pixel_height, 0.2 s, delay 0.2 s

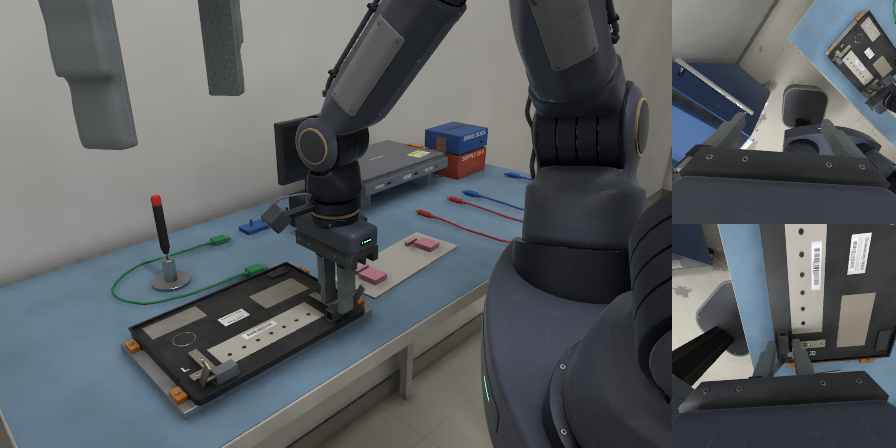R -8 384 618, 0 100 1, -67 -1 74, 24. L -81 44 268, 0 100 0, 21 0 98, 110. Base. Camera 435, -1 40 92, 100 2 0

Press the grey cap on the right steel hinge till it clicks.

R335295055500500500483 L176091391500500500500 B500500500
